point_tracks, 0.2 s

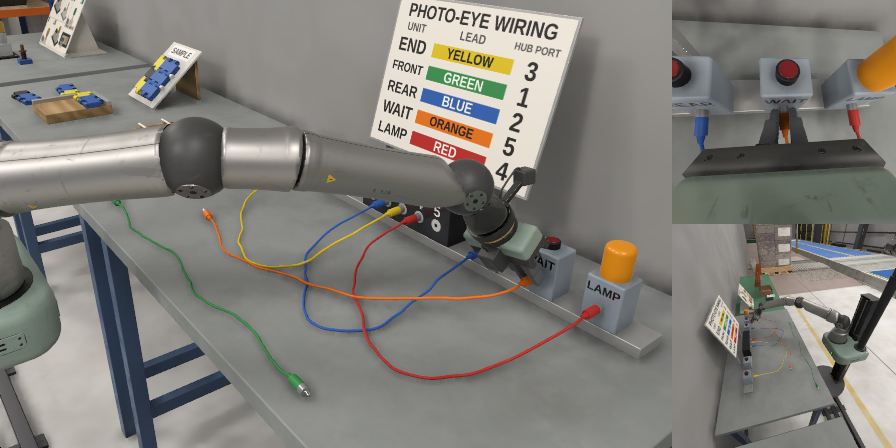R 306 80 995, 58 58 57, 59 19 -79, 14. Base. Camera 573, 0 -90 -44
0: (496.7, 229.5, 0.926)
1: (520.7, 270.9, 1.008)
2: (538.4, 276.3, 0.981)
base: (0.000, 0.000, 0.000)

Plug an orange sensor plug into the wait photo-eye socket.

0: (496.6, 229.0, 0.926)
1: (517.4, 269.8, 1.012)
2: (540.7, 277.1, 0.977)
